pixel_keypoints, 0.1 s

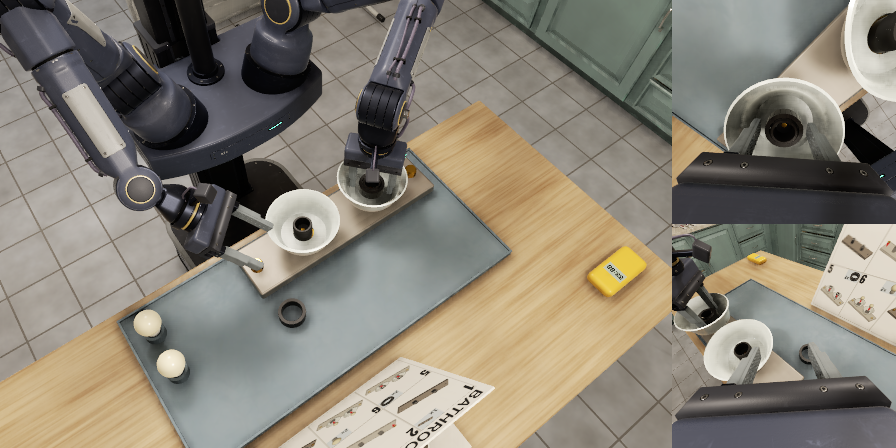R -131 36 955, 79 42 45, -16 85 -51, 68. L 73 -82 1118, -1 51 86, -98 -19 10, 65. Base. Camera 1006, 1 -51 -86

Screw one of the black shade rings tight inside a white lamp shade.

R362486500 L539382500513432500556444500 B500500500
